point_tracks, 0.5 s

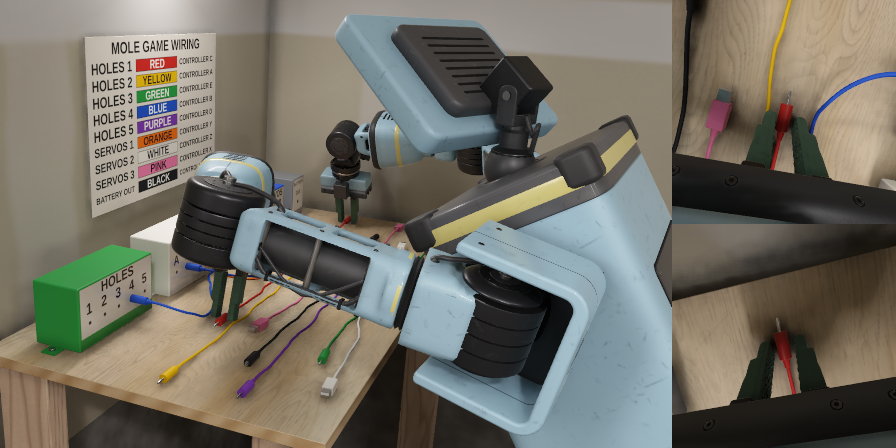R 28 -16 1720, 4 84 54, 94 15 -31, 23. L -181 142 1160, -17 99 3, -94 -17 30, 19. Base. Camera 506, 6 -95 -30
0: (344.9, 172.8, 1.655)
1: (338.4, 215.1, 1.727)
2: (355.1, 217.7, 1.714)
10: (236.2, 237.6, 1.157)
11: (213.2, 307.8, 1.166)
12: (234.5, 312.7, 1.154)
base: (0.000, 0.000, 0.000)

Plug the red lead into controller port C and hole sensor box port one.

0: (344.4, 173.0, 1.655)
1: (342.2, 216.0, 1.723)
2: (350.1, 217.2, 1.717)
10: (235.1, 239.3, 1.157)
11: (217.8, 310.8, 1.163)
12: (228.7, 313.3, 1.157)
